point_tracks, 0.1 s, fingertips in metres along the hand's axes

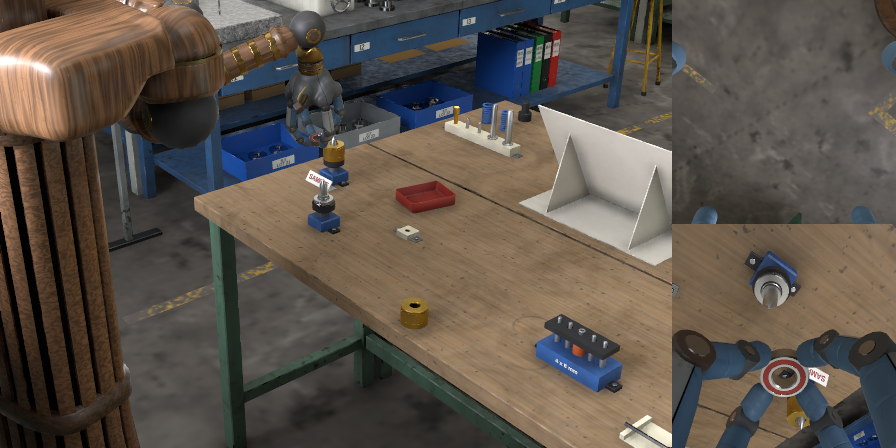R -45 -212 2277, 6 79 61, -49 -52 71, 36, tips 0 -28 178, 28 0 178, 1 28 178, -27 0 178. L -717 -333 2396, 10 82 56, 51 43 -74, 195, tips 0 110 179, 110 0 179, 0 -110 179, -110 0 179. Base. Camera 1094, 0 -89 -46
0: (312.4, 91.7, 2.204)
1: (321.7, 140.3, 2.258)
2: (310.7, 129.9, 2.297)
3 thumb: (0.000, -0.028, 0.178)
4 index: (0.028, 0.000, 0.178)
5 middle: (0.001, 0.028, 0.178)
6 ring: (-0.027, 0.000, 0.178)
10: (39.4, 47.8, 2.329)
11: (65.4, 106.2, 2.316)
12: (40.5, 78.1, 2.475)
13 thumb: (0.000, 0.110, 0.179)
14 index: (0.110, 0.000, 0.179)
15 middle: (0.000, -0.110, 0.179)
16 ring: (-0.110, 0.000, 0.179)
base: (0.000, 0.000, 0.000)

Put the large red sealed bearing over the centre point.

0: (318.9, 95.3, 2.212)
1: (324.5, 144.8, 2.257)
2: (316.5, 138.5, 2.289)
3 thumb: (0.000, -0.019, 0.174)
4 index: (0.014, -0.001, 0.172)
5 middle: (0.001, 0.015, 0.172)
6 ring: (-0.015, -0.001, 0.173)
10: (39.3, 47.8, 2.329)
11: (65.3, 106.2, 2.316)
12: (40.3, 78.0, 2.475)
